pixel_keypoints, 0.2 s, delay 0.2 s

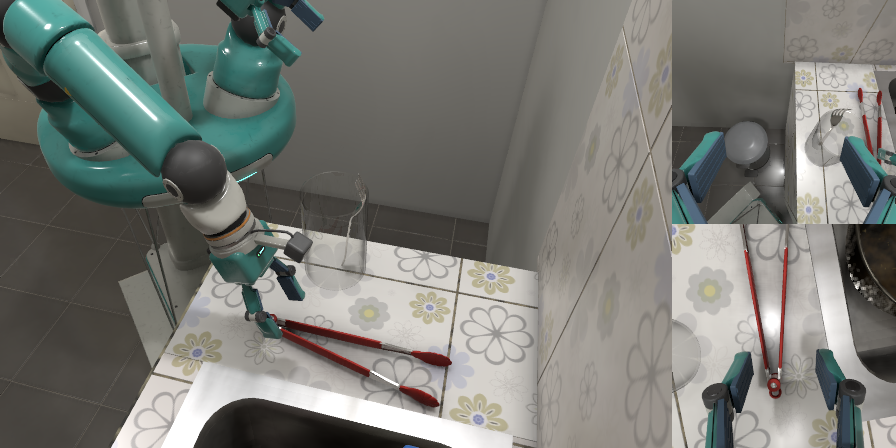R -72 118 753, 38 76 53, -40 65 -65, 56. L -39 -254 775, 74 60 31, -26 68 -69, 96. Camera 694, -1 -71 -70

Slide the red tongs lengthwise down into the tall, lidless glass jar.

R416534525468597523445660524 L404137500459255501483199500
